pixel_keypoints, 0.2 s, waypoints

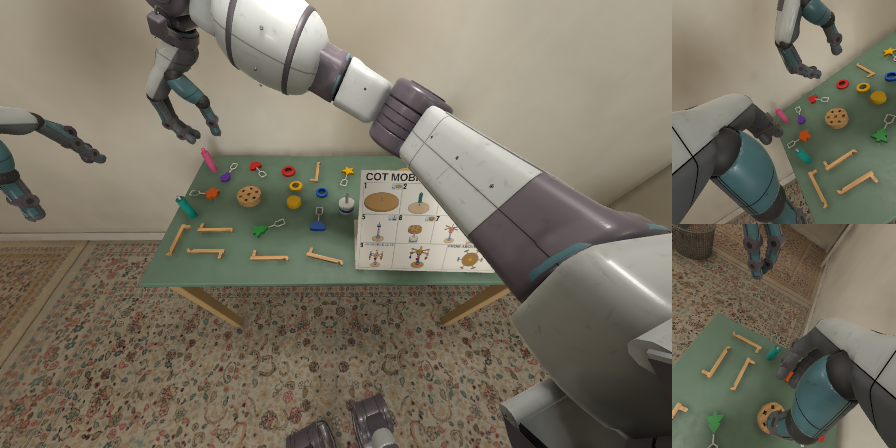R -319 -221 533, 24 61 76, -97 10 22, 43, tips 21 26 153, 33 90 154, 9 90 154. L -489 -79 404, -1 58 81, -5 81 -58, 119, tips 22 14 152, 30 -130 154, 6 -130 154. Base. Head -20 54. Camera 642, 0 -59 -81

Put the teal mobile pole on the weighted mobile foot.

R317305573368374566345381563t500500500i500500500m500500500 L147336499198478500256397499 B500500500
